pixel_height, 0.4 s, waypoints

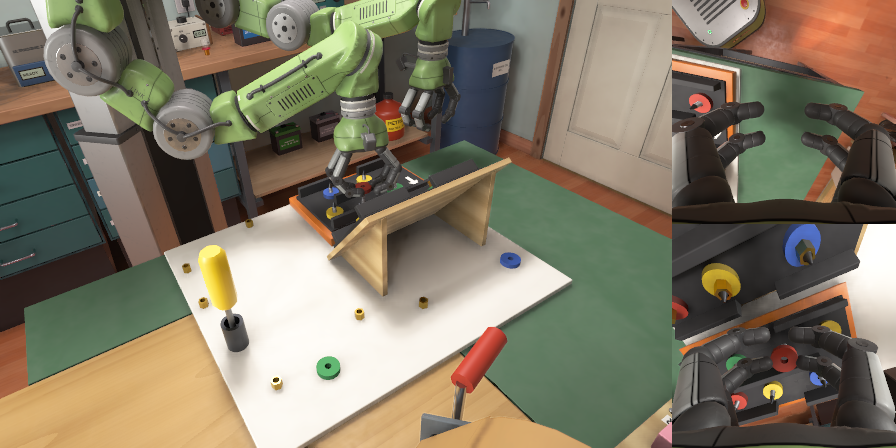R 20 463 731, 3 99 -15, -98 0 -19, 17, tips 18 -21 129, 18 12 128, -18 21 130, -18 -21 130. L 174 435 951, 0 100 0, 75 0 66, 39, tips 18 28 131, 18 -28 131, -18 -28 131, -18 28 131. Base. Camera 529, -4 59 81, 100 7 0

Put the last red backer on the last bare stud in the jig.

R364202044500500500499t500500500i500500499m500493497r500507497 L428124094500500500499t500500500i500500500m500500500r500501500 B500500500
